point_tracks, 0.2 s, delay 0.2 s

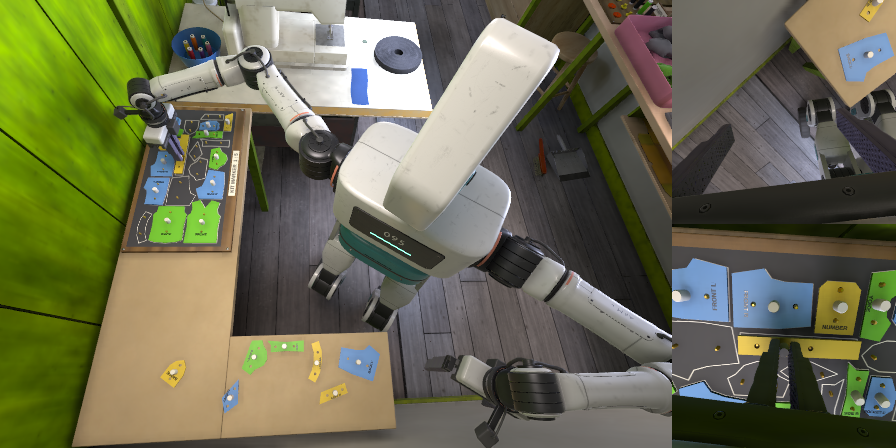R -518 -228 1052, -9 40 91, 5 -91 41, 12. L 269 348 704, -9 40 91, -86 -49 14, 128. Base. Camera 958, 9 -40 -91
0: (162.8, 129.4, 0.943)
1: (176.2, 157.8, 1.046)
2: (178.7, 149.7, 1.059)
10: (485.4, 384.8, 0.594)
11: (427.1, 362.8, 0.714)
12: (488.4, 400.7, 0.693)
base: (0.000, 0.000, 0.000)

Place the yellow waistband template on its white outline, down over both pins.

0: (163.8, 131.0, 0.949)
1: (176.5, 160.9, 1.049)
2: (180.0, 149.4, 1.068)
10: (485.4, 384.8, 0.594)
11: (427.1, 362.8, 0.714)
12: (488.5, 400.7, 0.693)
